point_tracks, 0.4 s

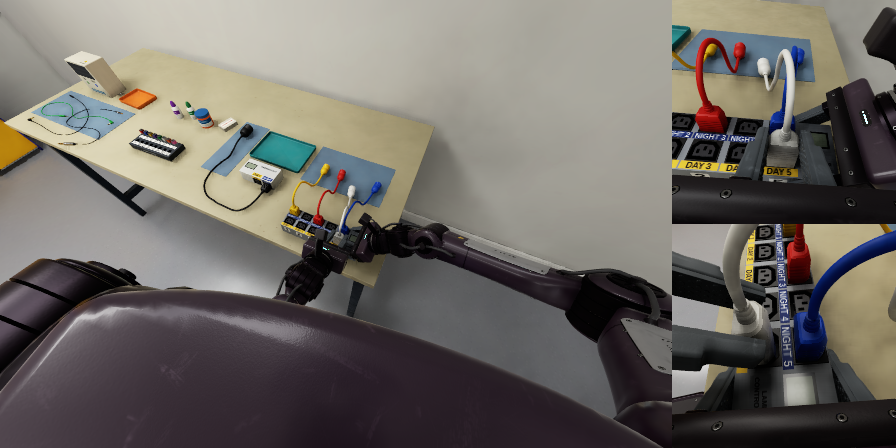R 24 57 739, -68 7 73, 42 -78 46, 75. L 8 37 675, 36 -42 83, 91 36 -21, 29. Camera 1485, 0 -51 -86
0: (373.2, 240.7, 0.652)
1: (336.5, 253.9, 0.717)
2: (348.6, 229.3, 0.761)
10: (320.7, 258.7, 0.575)
11: (345.6, 239.0, 0.670)
12: (330.0, 232.6, 0.680)

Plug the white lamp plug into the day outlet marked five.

0: (373.7, 242.3, 0.654)
1: (337.8, 254.1, 0.722)
2: (348.6, 232.0, 0.761)
10: (319.7, 257.7, 0.578)
11: (340.9, 236.4, 0.674)
12: (334.5, 233.7, 0.679)
